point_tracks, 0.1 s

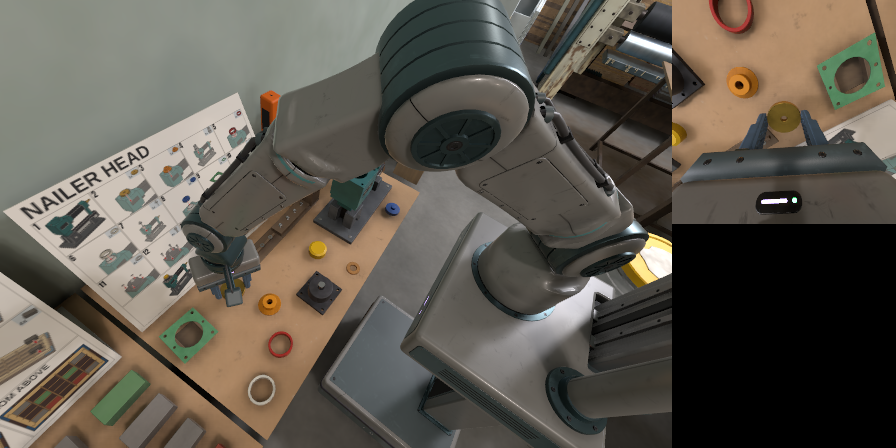R -213 129 619, -16 59 79, -87 30 -39, 48. Base. Camera 650, 16 -59 -79
0: (223.4, 257.0, 0.523)
1: (247.6, 279.9, 0.632)
2: (214.3, 292.4, 0.605)
base: (0.000, 0.000, 0.000)

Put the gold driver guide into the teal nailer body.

0: (237.2, 234.1, 0.508)
1: (258.5, 262.3, 0.615)
2: (227.2, 272.9, 0.591)
